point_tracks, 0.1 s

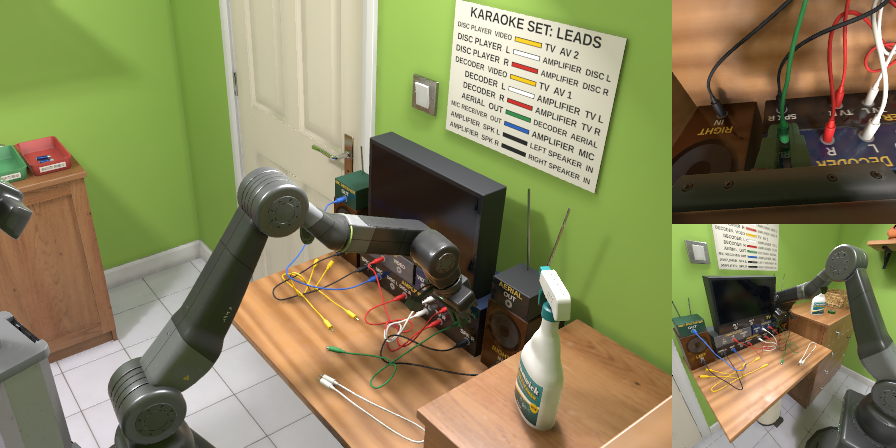R 276 213 1480, 34 68 65, -57 -40 71, 11. Base. Camera 1822, -1 -87 -49
0: (446.5, 285.1, 1.402)
1: (463.7, 321.8, 1.470)
2: (453.9, 314.9, 1.491)
base: (0.000, 0.000, 0.000)

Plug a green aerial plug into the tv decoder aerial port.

0: (449.5, 283.6, 1.407)
1: (465.1, 318.9, 1.478)
2: (458.6, 314.3, 1.492)
